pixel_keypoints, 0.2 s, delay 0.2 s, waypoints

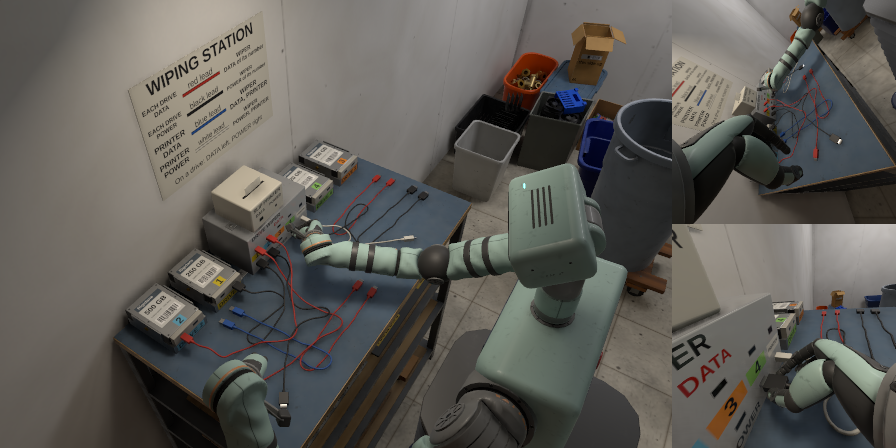R -106 21 1510, -65 11 75, 59 -55 59, 8, tips 12 26 104, 15 54 105, 5 38 53. L -148 295 970, -17 68 72, -13 71 -70, 11, tips 13 -23 104, 13 -56 105, 5 -37 62. Base. Camera 1132, 0 -70 -71

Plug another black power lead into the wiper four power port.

R487502501458513503462506500t507518494i501480492m500500500 L420694501415756501419732501t500500500i500500500m500500500 B500501500
